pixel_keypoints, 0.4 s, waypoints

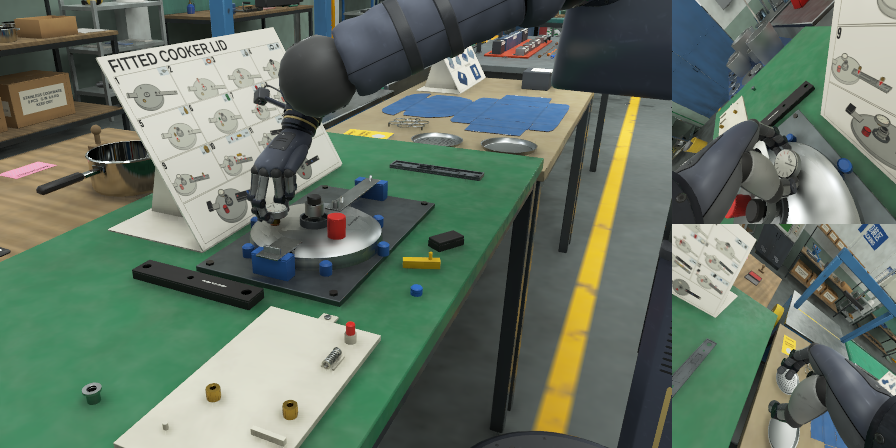R 376 -462 1433, 1 92 40, -82 -22 53, 40, tips 15 19 124, 24 75 125, 6 74 125, -10 40 66, -21 39 60. L -105 -24 1035, 1 92 40, 54 -34 77, 37, tips 14 -19 124, 24 -71 126, 6 -71 125, -10 -40 63, -21 -39 56. Camera 457, -1 -92 -39

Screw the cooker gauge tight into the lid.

R663133500671207498645205501t500500500r500500499l500500500 L434375500449475487426480513t503477494i498513497m500511497r500500495l500499496
